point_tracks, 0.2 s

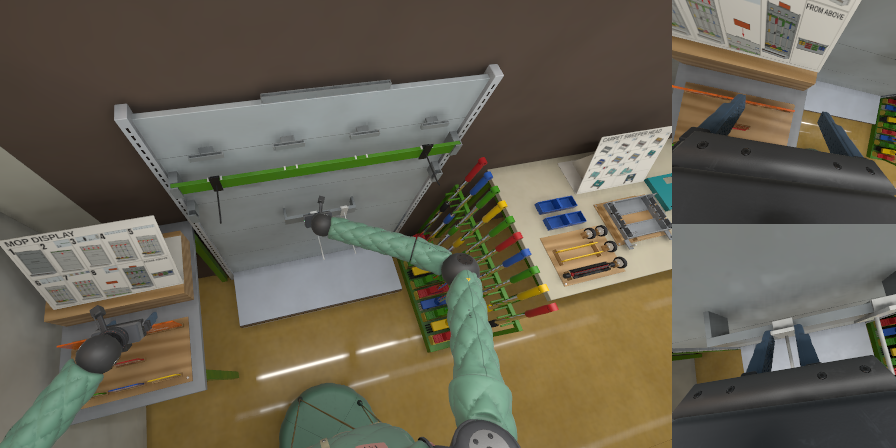R -92 -37 1441, -21 -19 96, 97 -18 17, 29. L -595 285 985, -20 -10 97, 97 -18 18, 102. Base. Camera 1355, 9 -41 -91
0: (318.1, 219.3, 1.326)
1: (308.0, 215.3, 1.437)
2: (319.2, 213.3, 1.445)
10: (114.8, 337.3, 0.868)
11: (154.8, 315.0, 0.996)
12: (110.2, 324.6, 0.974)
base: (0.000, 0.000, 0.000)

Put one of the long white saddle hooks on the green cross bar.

0: (318.2, 218.5, 1.320)
1: (311.5, 213.9, 1.433)
2: (316.0, 213.1, 1.436)
10: (114.8, 337.3, 0.868)
11: (154.9, 314.9, 0.996)
12: (110.1, 324.6, 0.974)
